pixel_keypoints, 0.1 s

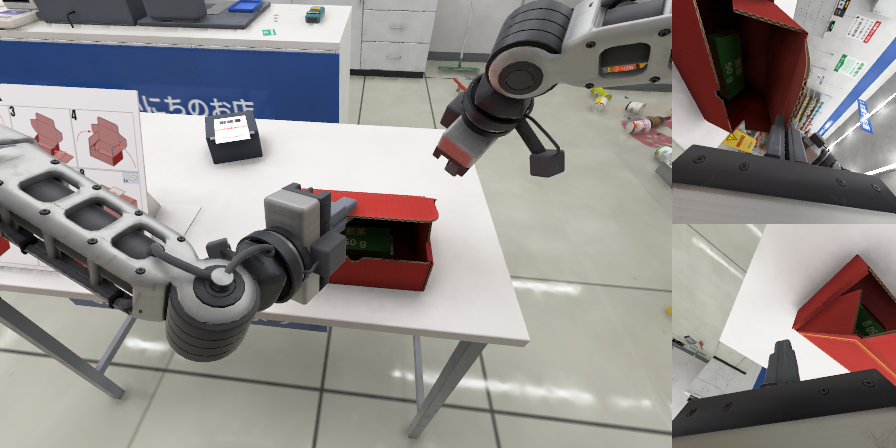R 178 -87 487, 3 32 95, -69 69 -21, 0. L 12 -18 408, 51 -40 76, 3 -88 -48, 2. Base. Head 6 45. Camera 1261, 0 -71 -71

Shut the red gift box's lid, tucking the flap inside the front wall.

R611324601592397574586414567 L450576549509477512508494513 B500500500 E500500
